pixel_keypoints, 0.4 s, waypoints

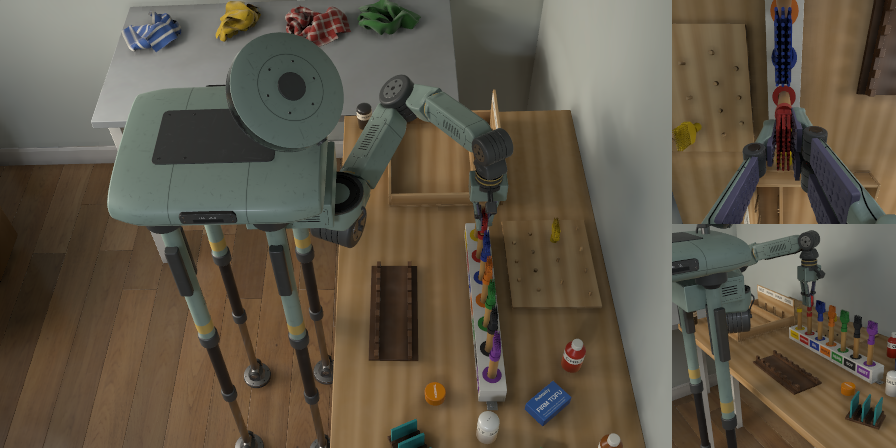R 360 -11 1901, 7 64 77, -100 2 8, 13. Base. Camera 1680, -7 -63 -77

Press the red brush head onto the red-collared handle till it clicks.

R650447505651496505640497504 B500500500
